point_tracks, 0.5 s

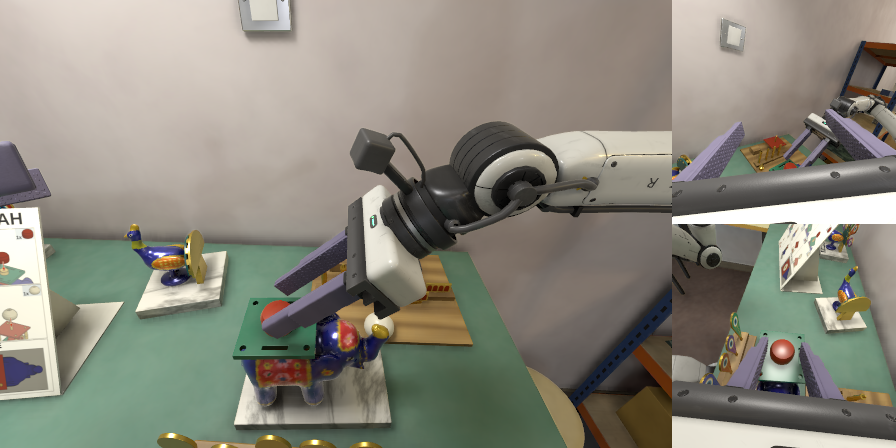R -62 93 335, -74 53 41, 5 -57 82, 50. L -216 -29 192, 71 -34 62, 67 5 -74, 128. Base. Camera 463, 0 -83 -56
0: (362.2, 252.6, 0.286)
1: (275.5, 328.7, 0.306)
2: (287.5, 280.7, 0.363)
10: (-400.9, 251.0, 0.117)
11: (-11.6, 169.1, 0.137)
12: (26.2, 184.9, 0.246)
base: (0.000, 0.000, 0.000)

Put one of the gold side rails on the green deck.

0: (439.5, 230.2, 0.326)
1: (356.9, 297.4, 0.346)
2: (356.3, 258.6, 0.403)
10: (-399.5, 250.8, 0.117)
11: (-10.7, 169.0, 0.137)
12: (26.6, 185.0, 0.246)
